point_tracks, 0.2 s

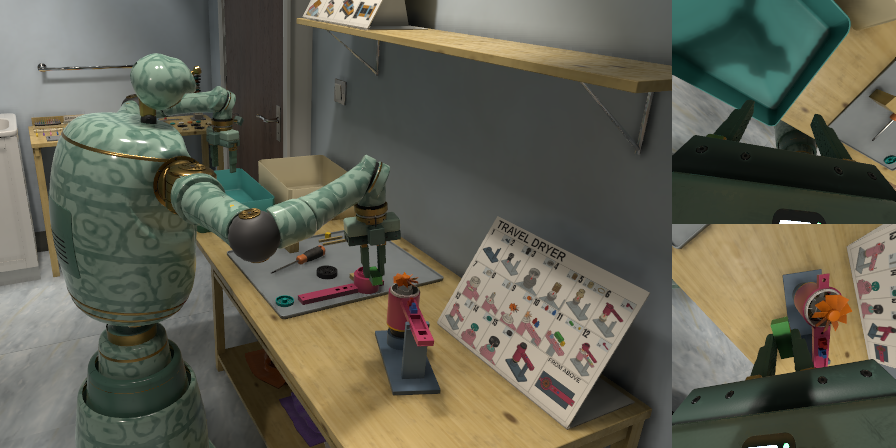R 81 100 1314, 6 93 36, 98 -13 16, 21. L -361 -188 1974, -3 93 38, 74 27 -61, 80. Base. Camera 792, 3 -93 -38
0: (370.4, 217.3, 1.270)
1: (363.6, 270.8, 1.310)
2: (382.1, 268.0, 1.317)
10: (221.5, 128.2, 1.929)
11: (232.9, 168.2, 1.943)
12: (213.4, 161.5, 2.005)
base: (0.000, 0.000, 0.000)

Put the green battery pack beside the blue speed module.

0: (388.6, 222.9, 1.228)
1: (383.7, 277.9, 1.268)
2: (400.1, 275.4, 1.273)
10: (221.4, 128.2, 1.929)
11: (232.8, 168.1, 1.944)
12: (213.4, 161.5, 2.005)
